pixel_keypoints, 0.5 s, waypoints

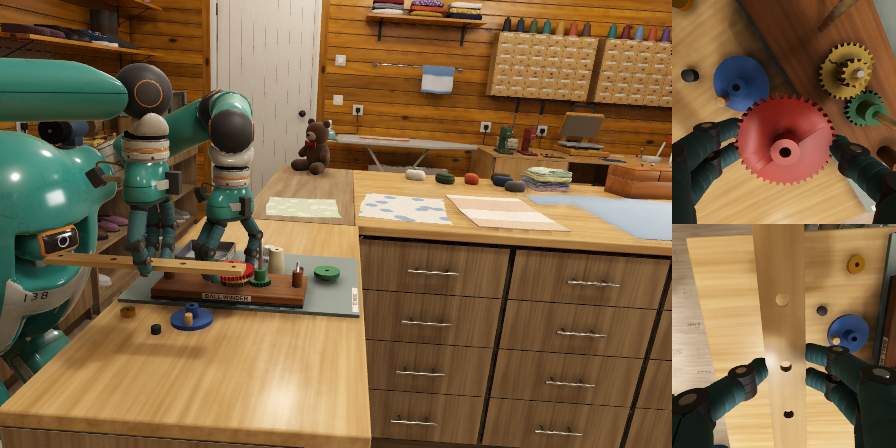R -266 53 695, -7 96 28, 2 -28 96, 25, tips 0 -20 145, 12 22 146, -12 22 146. L -185 74 846, -7 96 29, 60 -19 78, 70, tips 0 46 146, 12 -42 147, -12 -42 147. Base. Camera 1298, 6 -96 -28

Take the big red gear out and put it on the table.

R312431500311558511319548490t500541473i500463481m500463481 L405527481419615476387636488t500486499i500511499m500511499 B500500500
